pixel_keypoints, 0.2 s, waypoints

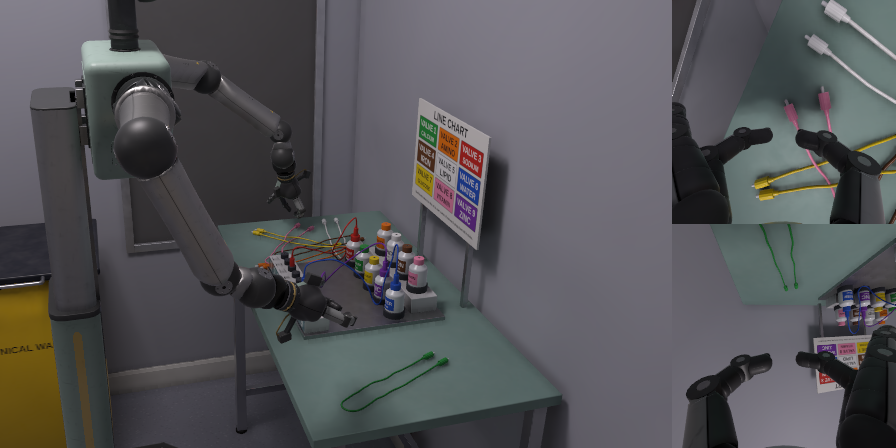R 20 183 1544, 73 27 62, -54 -33 78, 24, tips 0 -22 129, 23 99 132, 0 20 131, -23 102 129. L -145 -35 2504, 10 77 63, 64 44 -63, 23, tips 0 21 129, 23 -103 129, 0 -19 131, -23 -103 129. Base. Camera 993, 3 -92 -39

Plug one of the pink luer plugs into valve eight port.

R466612500516638499503623502t500500500i500504496m500500500r500499500 L455451506462496507456490504t500501500i500500501m500499500r500500500 B501500500
